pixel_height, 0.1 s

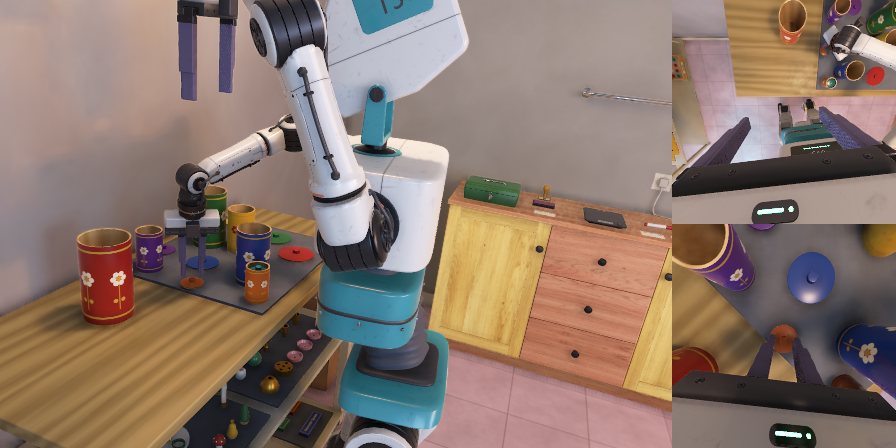R -317 623 1249, -4 99 13, 96 0 29, 32. L -212 122 952, 0 100 0, 24 0 97, 128. Base. Camera 676, 3 35 94, 100 -9 0

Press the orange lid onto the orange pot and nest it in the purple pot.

R191269054500500500500 L208088554
